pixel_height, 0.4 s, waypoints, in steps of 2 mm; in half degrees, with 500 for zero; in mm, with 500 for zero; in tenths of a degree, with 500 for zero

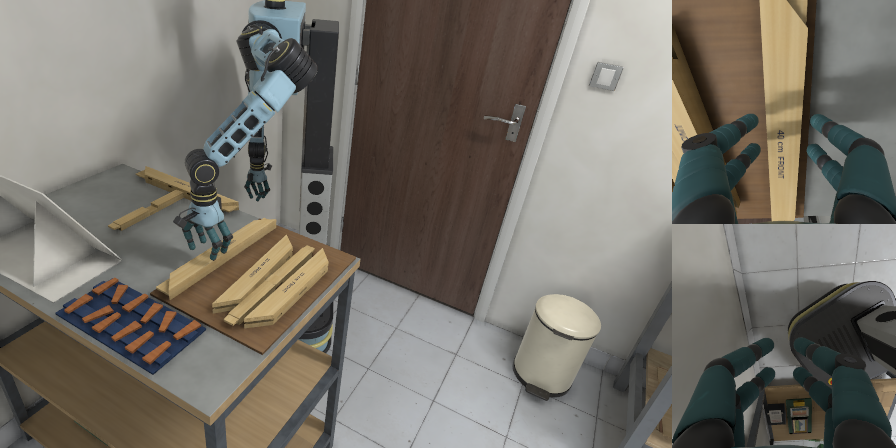R -265 1062 1883, 0 100 0, 83 0 -56, 20, tips 19 -18 131, 19 18 131, -19 18 131, -19 -18 131. L -264 717 994, 0 100 0, -85 0 53, 53, tips 19 35 131, 19 -34 131, -19 -35 131, -19 34 130. Base. Camera 1634, 4 53 85, 100 -8 0

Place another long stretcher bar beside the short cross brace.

R256195286500500500501t500500500i500500500m500500500r500500500 L208257441500499500501t500501500i500499500m500499500r500501500 B500500500
